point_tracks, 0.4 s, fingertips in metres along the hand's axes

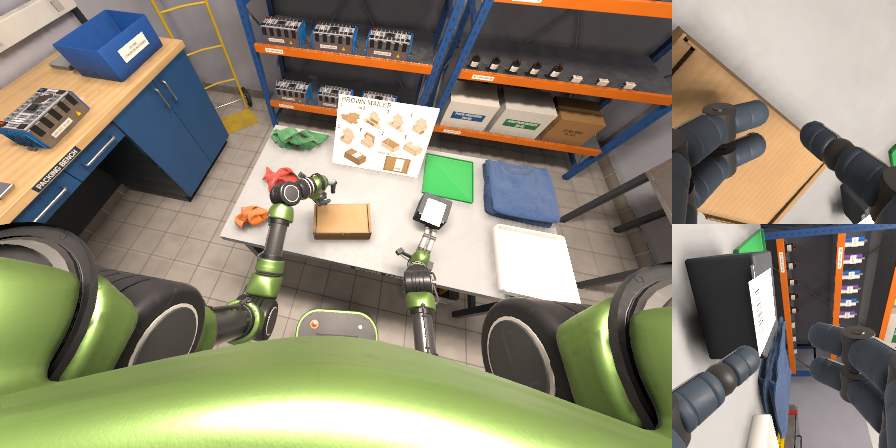R 336 41 828, 43 -76 49, 3 -53 -85, 30, tips 0 -24 145, 12 23 147, -12 23 146. L -26 -113 866, 35 12 93, 66 -74 -16, 20, tips 0 19 145, 12 -18 146, -12 -18 147. Base. Camera 868, 0 -45 -89
0: (417.7, 261.5, 0.769)
1: (423.5, 237.3, 0.849)
2: (428.5, 230.7, 0.807)
3 thumb: (0.000, -0.024, 0.145)
4 index: (0.012, 0.023, 0.147)
5 middle: (-0.012, 0.023, 0.146)
10: (314.7, 185.4, 0.755)
11: (331.6, 189.9, 0.863)
12: (324.9, 197.7, 0.870)
13 thumb: (0.000, 0.019, 0.145)
14 index: (0.012, -0.018, 0.146)
15 middle: (-0.012, -0.018, 0.147)
base: (0.000, 0.000, 0.000)

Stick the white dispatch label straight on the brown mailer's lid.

0: (418.0, 253.7, 0.817)
1: (423.3, 231.7, 0.898)
2: (428.3, 225.2, 0.855)
4 index: (0.012, 0.024, 0.147)
5 middle: (-0.012, 0.023, 0.147)
10: (314.9, 185.2, 0.757)
11: (331.7, 189.7, 0.865)
12: (325.0, 197.5, 0.871)
13 thumb: (0.000, 0.018, 0.145)
